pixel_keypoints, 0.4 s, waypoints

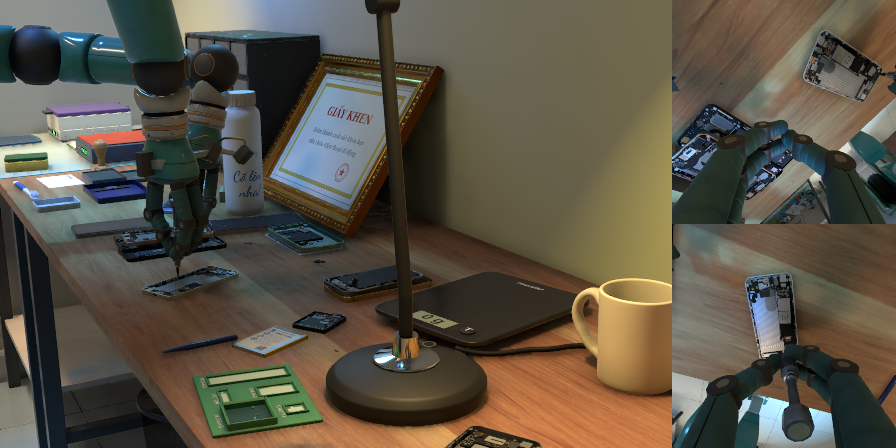R -213 29 1232, 4 97 25, 74 14 -65, 3, tips 0 -9 145, 12 9 146, -12 13 145. L -223 0 1384, -18 98 1, -34 -5 -94, 0, tips 0 6 145, 12 -4 146, -12 -3 146. Base. Camera 391, -2 -97 -25

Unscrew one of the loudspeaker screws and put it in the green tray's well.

R332407500337538501342542500t500518491i500492497m500480491 L365380500t500498499i500502499m500502500 B500500500
